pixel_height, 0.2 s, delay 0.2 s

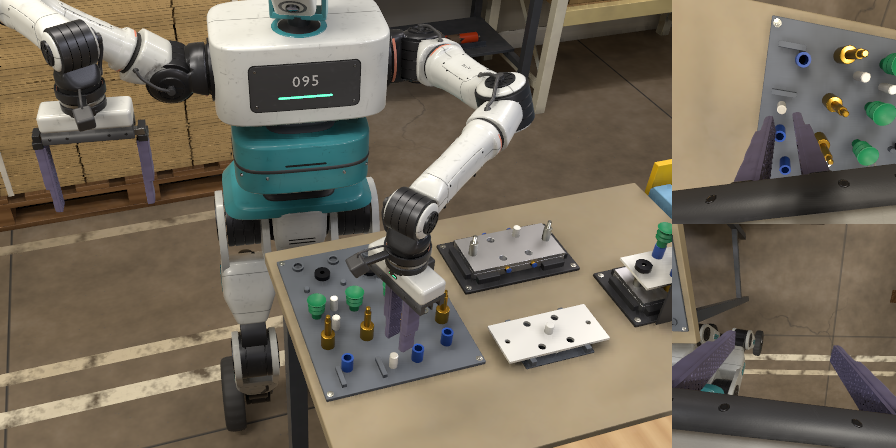R -353 736 949, 0 100 0, -99 0 -17, 128. L 113 925 836, 0 100 2, -58 -1 82, 25. Base. Camera 991, 1 64 77, 100 -1 0

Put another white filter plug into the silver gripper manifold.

R104197256500500500500 L396347047499500500500 B500500500
